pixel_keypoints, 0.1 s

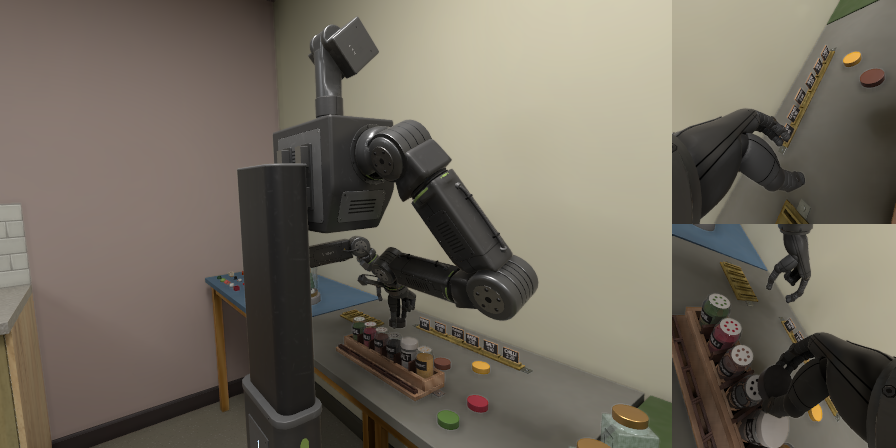R 172 265 1010, 4 99 11, 45 -11 89, 38, tips 13 7 104, 20 58 106, 5 58 106, -8 36 47, -19 35 43. L 178 245 1222, 4 99 11, -100 4 -6, 45, tips 13 -10 105, 20 -68 105, 6 -68 106, -9 -34 55, -18 -33 50. Base. Camera 1341, -3 -99 -11

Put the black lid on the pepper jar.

R557584503555651510560643497t502527495i498487496m500488495r500500500l500500500 L551555500540609500562607500t500500500i500501500r500500500l500500500 B500500500
